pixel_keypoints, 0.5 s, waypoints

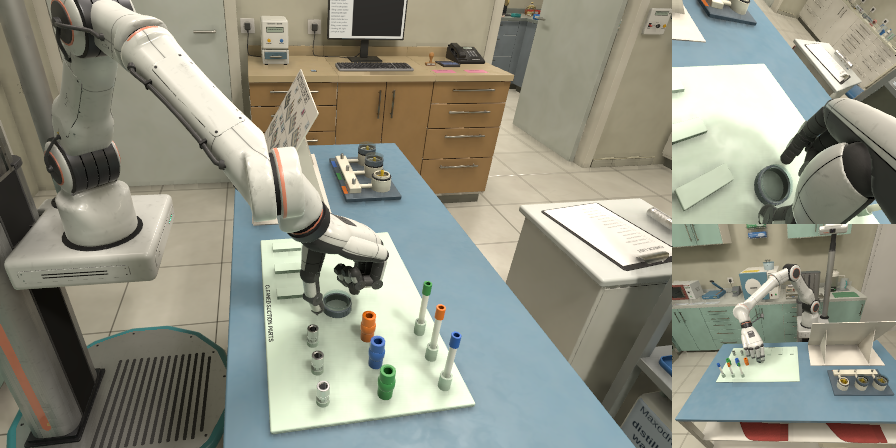R 2 122 763, -4 86 51, 78 -29 56, 38, tips 21 25 176, 21 108 178, 9 61 105, -14 57 94, -30 55 85. Base. Camera 541, 4 -85 -52

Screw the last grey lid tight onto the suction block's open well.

R504526509489620510513602506t500502500i500498500m500500500r500500500l500500500 B500500500
